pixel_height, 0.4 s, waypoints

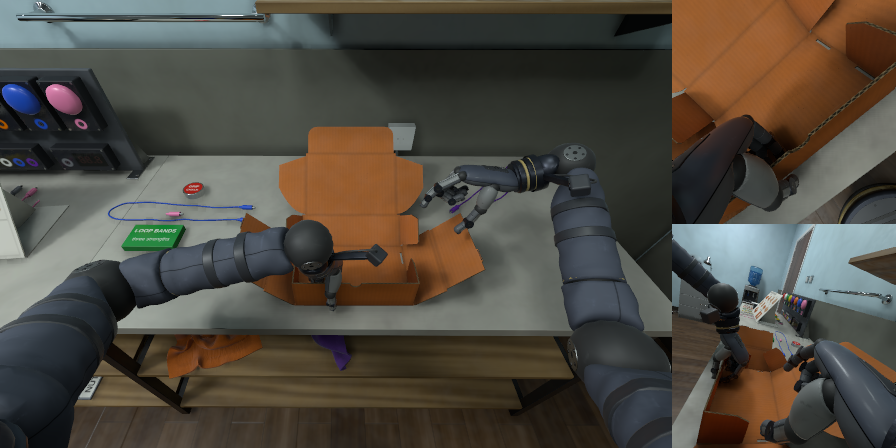R 207 391 415, -56 80 -22, -81 -48 34, 46, tips 15 5 124, 15 89 125, 6 44 75, -9 40 66, -21 39 60. L -5 548 324, 3 95 -31, -13 -31 -94, 3, tips 16 -30 123, 18 -53 121, 6 -43 70, -10 -41 62, -21 -40 56. Base. Head 10 45. Camera 563, 0 71 71, 100 0 0

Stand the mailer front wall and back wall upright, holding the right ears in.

R439206173527480487501t500500500i500501500m500500500r500500500l500500500 L332300007500500501503t500499500i499492503m500500500r500500500l500500500 B500500500
